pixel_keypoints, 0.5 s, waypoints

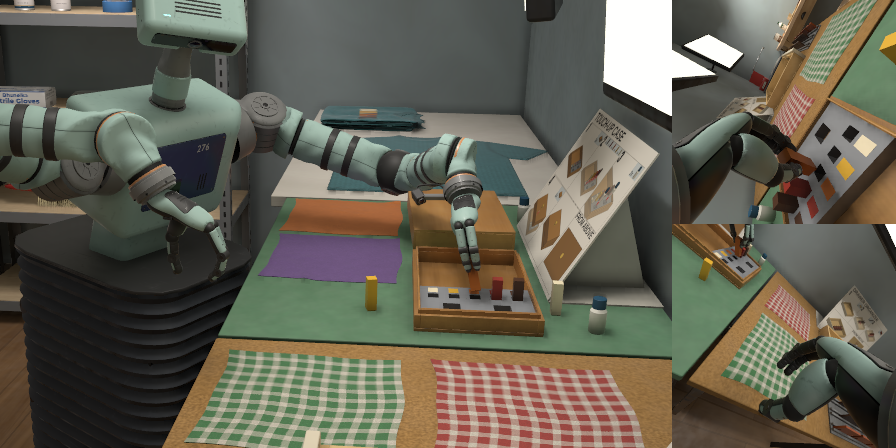R -193 62 1153, -1 95 30, 94 11 -31, 44, tips 13 11 104, 20 67 105, 5 68 105. L 220 64 1358, 21 98 1, 11 -3 99, 12, tips 13 -26 105, 20 -50 105, 5 -51 105. Base. Camera 553, 1 -95 -30

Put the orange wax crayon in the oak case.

R357440500339561501383570499t500500500i500500500m500500500 L619453500634559497635561506t501490497i499506498m499505498 B500500500
